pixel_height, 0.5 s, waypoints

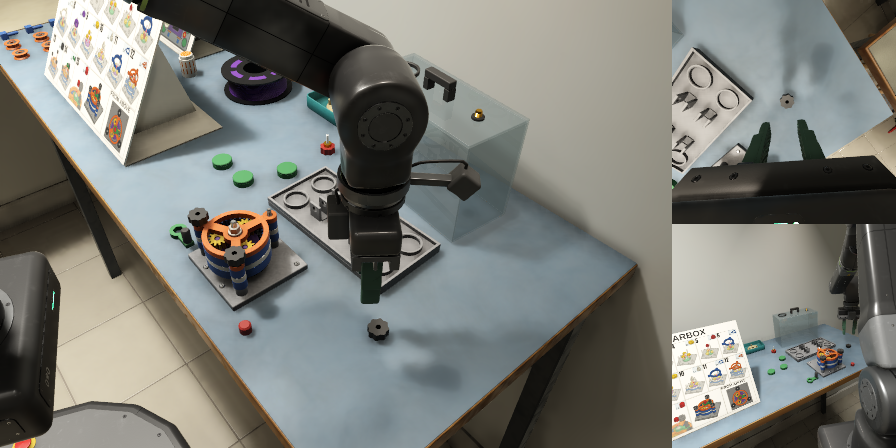R 32 470 417, 0 100 0, 3 0 -100, 34. Base. Camera 567, -1 68 73, 100 1 0

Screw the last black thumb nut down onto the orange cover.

R379310044500446500500 B500500500
